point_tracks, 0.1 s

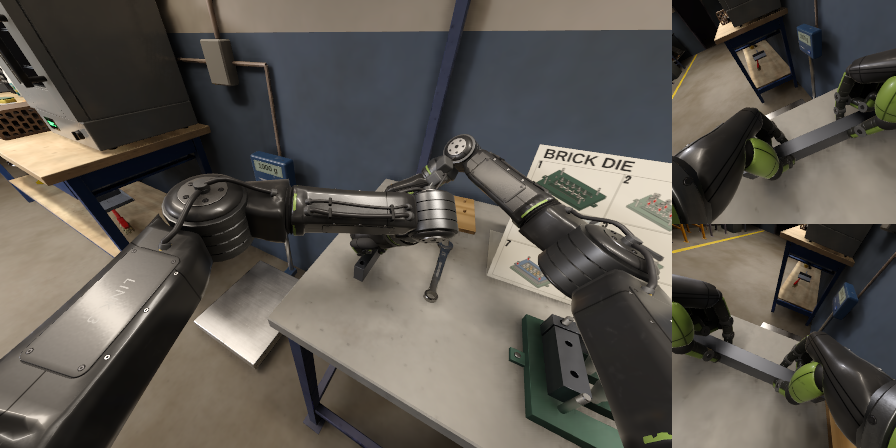R 148 -5 620, -17 92 36, -85 -33 42, 6, tips 15 32 124, 15 62 125, 7 44 64, -10 41 57, -21 40 51. L 89 53 548, 18 56 81, 85 33 -41, 7, tips 14 -32 124, 15 -62 125, 7 -45 63, -10 -42 56, -22 -42 51. Base. Camera 444, 0 -78 -62
0: (404.4, 175.5, 0.577)
1: (396.3, 222.5, 0.615)
2: (386.9, 219.3, 0.626)
3: (0.015, 0.032, 0.124)
4: (0.015, 0.062, 0.125)
5: (0.007, 0.044, 0.064)
6: (-0.010, 0.041, 0.057)
7: (-0.021, 0.040, 0.051)
10: (370.8, 215.4, 0.451)
11: (379.0, 248.0, 0.543)
12: (368.4, 243.7, 0.554)
13: (0.014, -0.032, 0.124)
14: (0.015, -0.062, 0.125)
15: (0.007, -0.045, 0.063)
16: (-0.010, -0.042, 0.056)
17: (-0.022, -0.042, 0.051)
base: (0.000, 0.000, 0.000)

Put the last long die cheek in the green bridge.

0: (411.5, 164.6, 0.552)
1: (399.6, 213.7, 0.592)
2: (392.4, 210.9, 0.601)
3: (0.020, 0.068, 0.106)
4: (0.022, 0.027, 0.106)
5: (0.007, 0.045, 0.063)
6: (-0.011, 0.042, 0.056)
10: (367.3, 200.9, 0.435)
11: (376.4, 237.1, 0.526)
12: (368.6, 233.4, 0.535)
13: (0.020, -0.071, 0.104)
14: (0.023, -0.025, 0.105)
16: (-0.011, -0.042, 0.056)
